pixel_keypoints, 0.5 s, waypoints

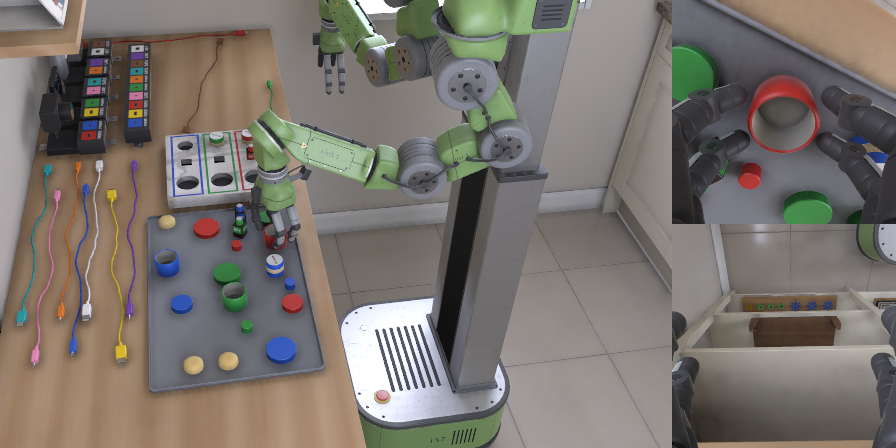R -15 -424 2238, -3 75 66, 17 65 -74, 126, tips 18 -74 147, 18 74 147, -18 74 147, -18 -74 147. L -130 16 1670, -2 75 66, 57 55 -61, 49, tips 19 32 147, 18 -33 147, -18 -33 146, -18 33 146. Base. Camera 1157, 3 -75 -66

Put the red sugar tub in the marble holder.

R495221500490259500498298500 L437446501445521505432501498t500490500i500509500m500508500r500492500 B500500500
